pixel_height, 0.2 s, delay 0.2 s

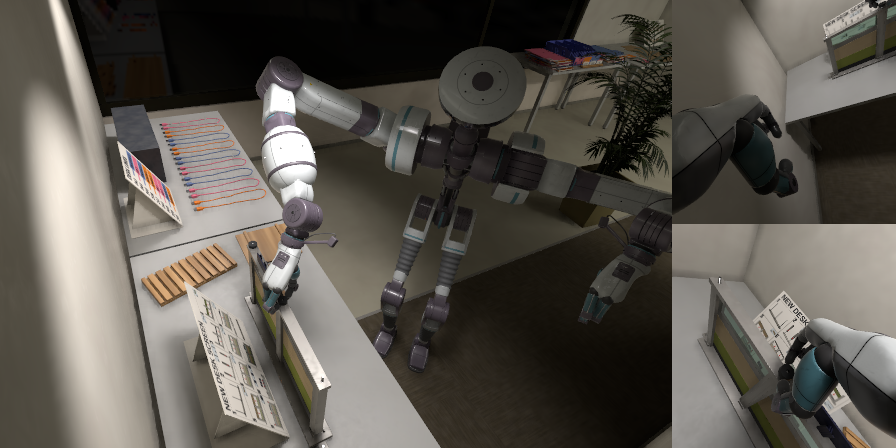R -79 879 732, -1 100 -1, -54 -1 -84, 19, tips 24 31 133, 26 85 135, 9 54 87. L 693 762 654, -1 100 0, 67 1 74, 27, tips 24 -25 133, 25 -90 135, 9 -54 93. Base. Camera 1150, 5 63 78, 100 -8 0

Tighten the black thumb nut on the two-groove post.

R281302270500500500499t500500500i500500500m500500506 L586312388500500500499t500500501i500500500m500500500 B500500500
